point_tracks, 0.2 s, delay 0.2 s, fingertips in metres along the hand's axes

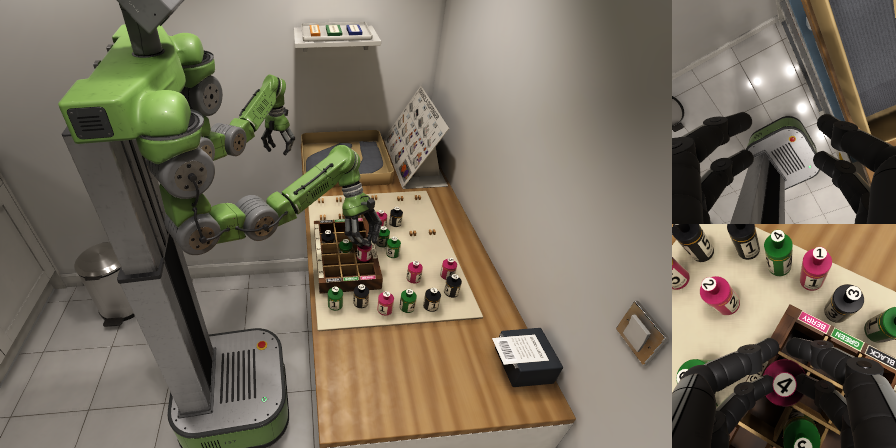R 96 51 1286, 29 93 23, -82 37 -45, 5, tips 18 -11 145, 18 10 144, -18 16 146, -18 -16 146. L -230 -308 1723, 0 78 63, 93 23 -29, 54, tips 18 35 147, 18 -35 146, -18 -35 146, -18 35 147. Base. Camera 992, 0 -77 -63
0: (355.6, 202.7, 1.258)
1: (369.9, 238.3, 1.291)
2: (363.4, 241.5, 1.280)
3 thumb: (0.018, -0.011, 0.145)
4 index: (0.018, 0.010, 0.144)
5 middle: (-0.018, 0.016, 0.146)
6 ring: (-0.018, -0.016, 0.146)
10: (275.7, 119.7, 1.648)
11: (286.4, 148.9, 1.713)
12: (270.2, 145.6, 1.734)
13 thumb: (0.018, 0.035, 0.147)
14 index: (0.018, -0.035, 0.146)
15 middle: (-0.018, -0.035, 0.146)
16 ring: (-0.018, 0.035, 0.147)
base: (0.000, 0.000, 0.000)

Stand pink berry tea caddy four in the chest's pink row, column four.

0: (355.1, 210.1, 1.275)
1: (369.2, 245.0, 1.309)
2: (362.8, 248.2, 1.298)
5 middle: (-0.018, 0.008, 0.144)
6 ring: (-0.018, -0.009, 0.144)
10: (275.7, 119.7, 1.648)
11: (286.5, 148.9, 1.713)
12: (270.2, 145.6, 1.734)
13 thumb: (0.018, 0.034, 0.147)
16 ring: (-0.018, 0.035, 0.146)
